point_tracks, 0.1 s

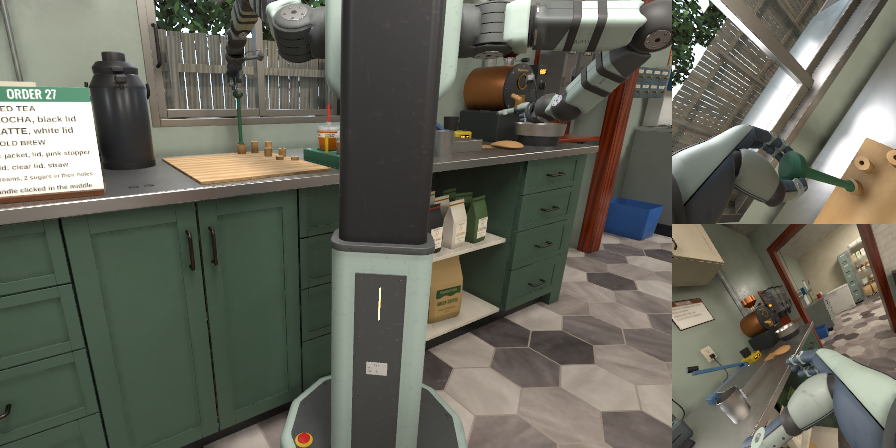R 539 -342 1216, -53 -9 84, 84 -16 51, 81, tips 13 -16 101, 18 94 102, 3 95 103, -11 95 99. L -369 -493 1484, -1 95 31, 40 29 -87, 30, tips 13 -18 104, 20 -61 105, 4 -61 105, -9 -34 53. Base. Camera 1131, 1 -95 -30
0: (548.3, 105.3, 1.114)
1: (499.6, 112.1, 1.190)
2: (519.8, 111.6, 1.241)
3: (0.013, -0.016, 0.101)
4: (0.018, 0.094, 0.102)
5: (0.003, 0.095, 0.103)
6: (-0.011, 0.095, 0.099)
10: (234.8, 57.4, 1.448)
11: (238.1, 91.9, 1.463)
12: (235.6, 91.9, 1.506)
13: (0.013, -0.018, 0.104)
14: (0.020, -0.061, 0.105)
15: (0.004, -0.061, 0.105)
16: (-0.009, -0.034, 0.053)
base: (0.000, 0.000, 0.000)

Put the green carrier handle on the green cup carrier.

0: (548.3, 105.4, 1.114)
1: (499.7, 112.1, 1.190)
2: (519.8, 111.6, 1.241)
3: (0.013, -0.015, 0.101)
4: (0.018, 0.095, 0.101)
10: (234.5, 54.7, 1.445)
11: (237.4, 89.2, 1.466)
12: (235.7, 89.3, 1.497)
13: (0.015, -0.045, 0.095)
14: (0.018, -0.045, 0.101)
15: (0.005, -0.047, 0.100)
16: (-0.009, -0.034, 0.051)
